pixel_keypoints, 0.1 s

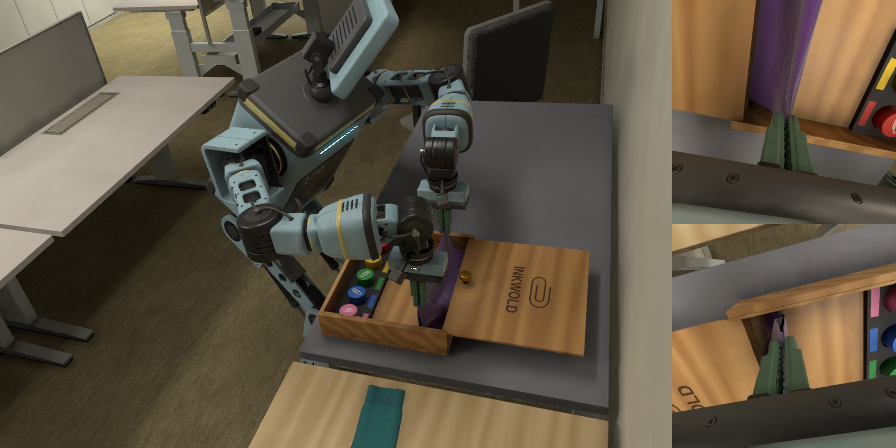R 177 159 1306, 13 80 58, -93 -10 34, 4. L 263 9 1502, 14 81 57, -93 -10 36, 3. Base. Camera 1017, -13 -81 -57

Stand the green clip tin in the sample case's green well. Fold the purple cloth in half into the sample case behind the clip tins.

R567561523576626522563623523 L593457520590517520601519519 B500500500
